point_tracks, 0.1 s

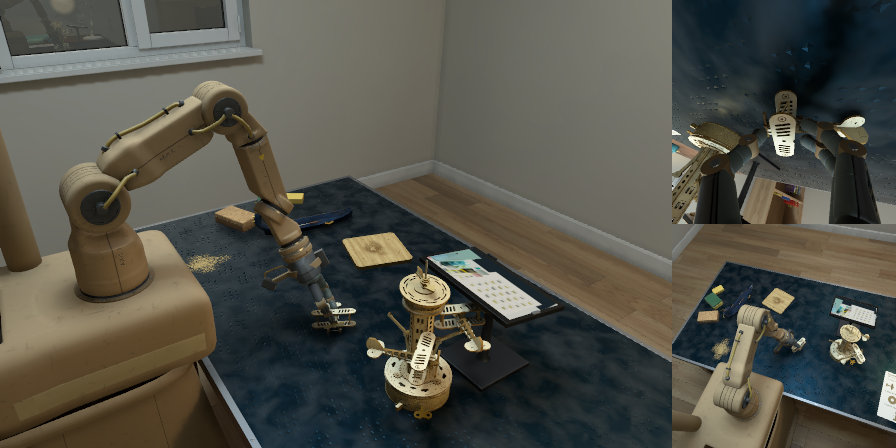R -13 168 997, 45 87 20, -6 -19 98, 33, tips 0 -24 122, 10 23 123, -10 23 123. Camera 1399, -1 -89 -46
0: (299.3, 256.8, 0.973)
1: (328.8, 315.6, 0.971)
2: (327.4, 305.7, 1.023)
3: (0.000, -0.024, 0.122)
4: (0.010, 0.023, 0.123)
5: (-0.010, 0.023, 0.123)

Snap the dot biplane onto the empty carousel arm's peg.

0: (299.4, 256.7, 0.973)
1: (328.7, 314.5, 0.976)
2: (327.6, 306.5, 1.018)
3: (0.000, -0.019, 0.122)
4: (0.010, 0.018, 0.123)
5: (-0.010, 0.018, 0.123)
